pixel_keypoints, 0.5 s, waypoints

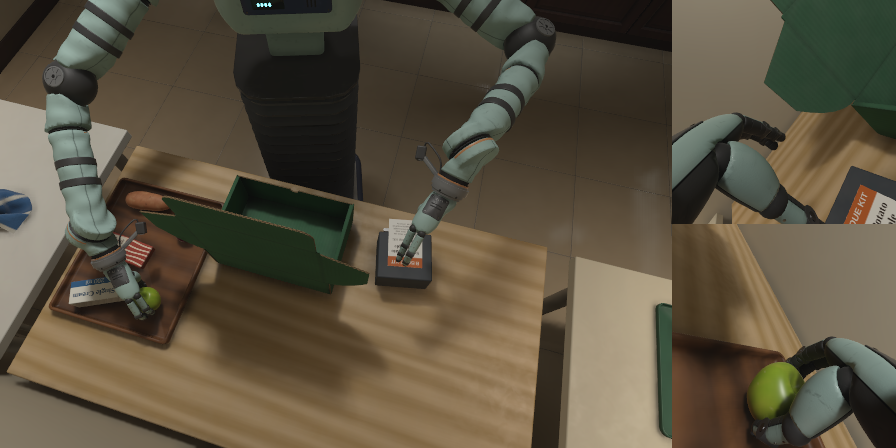R -425 173 874, 11 57 81, 40 73 -56, 46, tips 13 11 104, 18 70 105, 3 69 105. L 150 33 753, -11 58 80, 50 -67 56, 81, tips 13 10 103, 20 -89 104, 5 -89 105. Base. Camera 903, -2 -39 -92

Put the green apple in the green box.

R266553426299580431301609439t501513498i500491499m500495499 L595465500585497500565551500t500500500i500500500m499500500 B500500500
